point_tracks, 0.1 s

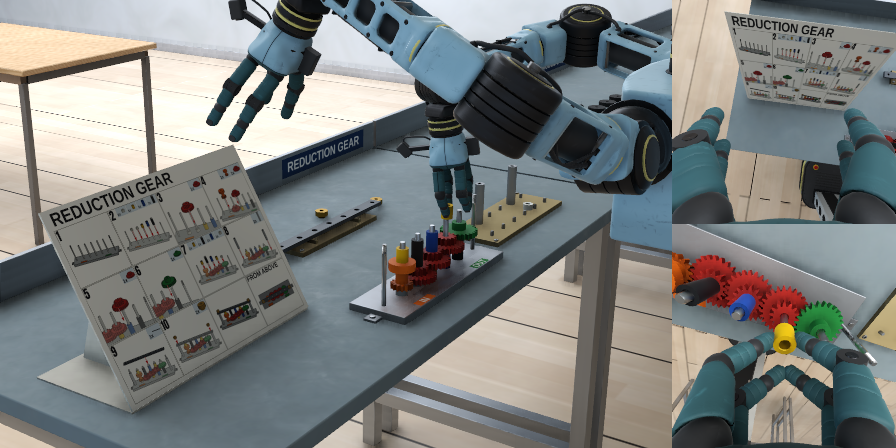R 215 -32 1876, 17 94 30, 25 -33 91, 14, tips 19 -14 131, 19 16 131, -19 6 128, -19 -5 127. L -110 -146 1398, -42 76 50, 45 -30 84, 112, tips 19 66 131, 19 -66 131, -19 -66 131, -19 66 131. Base. Camera 733, 0 -94 -34
0: (446.7, 139.9, 1.841)
1: (454.5, 208.1, 1.861)
2: (457.2, 202.1, 1.892)
3: (0.019, -0.014, 0.131)
4: (0.019, 0.016, 0.131)
5: (-0.019, 0.006, 0.128)
6: (-0.019, -0.005, 0.127)
10: (287.4, 35.1, 1.339)
11: (276.2, 101.9, 1.454)
12: (225.0, 123.4, 1.343)
13: (0.019, 0.066, 0.131)
14: (0.019, -0.066, 0.131)
15: (-0.019, -0.066, 0.131)
16: (-0.019, 0.066, 0.131)
base: (0.000, 0.000, 0.000)

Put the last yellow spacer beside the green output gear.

0: (445.8, 152.1, 1.848)
1: (454.3, 218.6, 1.875)
2: (455.9, 214.8, 1.893)
3: (0.018, 0.000, 0.125)
4: (0.021, -0.009, 0.119)
5: (-0.019, -0.006, 0.122)
6: (-0.019, 0.007, 0.121)
10: (287.3, 35.2, 1.339)
11: (276.1, 102.0, 1.454)
12: (224.8, 123.5, 1.343)
